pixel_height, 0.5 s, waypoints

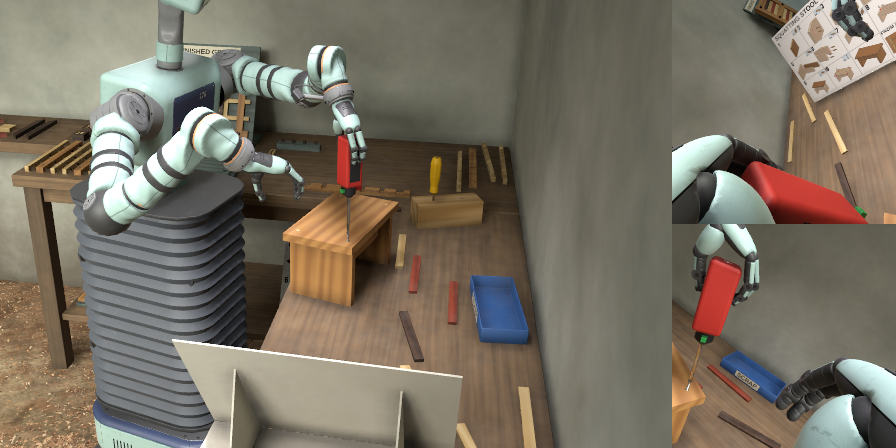R -100 559 1379, 15 93 33, 99 -16 0, 53, tips 13 7 105, 18 72 106, 4 72 105. L 39 537 1541, 10 99 3, -46 2 89, 35, tips 14 -15 104, 17 -63 105, 3 -63 104. Base. Camera 893, 1 41 91, 100 -2 0

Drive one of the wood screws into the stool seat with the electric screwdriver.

R279194332500500500501t500500500m500501500 L350163340501500501485t502468489i500521494m501510498 B500500500
